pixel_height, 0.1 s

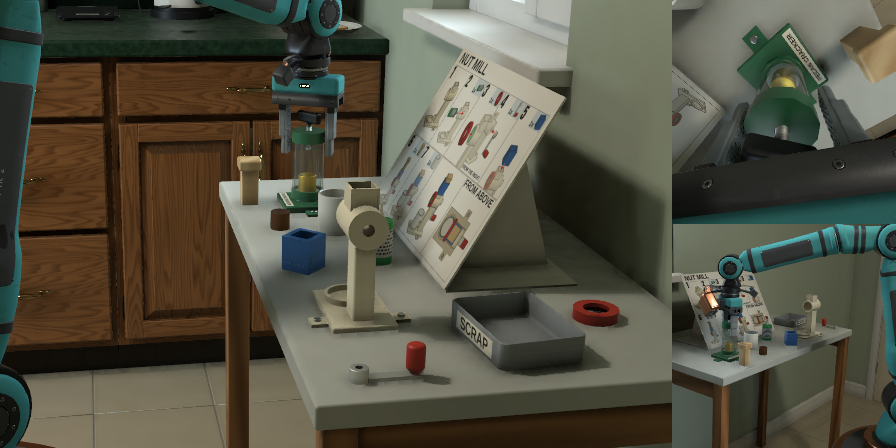R -36 440 1810, 0 100 0, -97 0 24, 63. Camera 541, 1 30 95, 100 -3 0

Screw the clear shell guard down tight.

R307146102500428500500
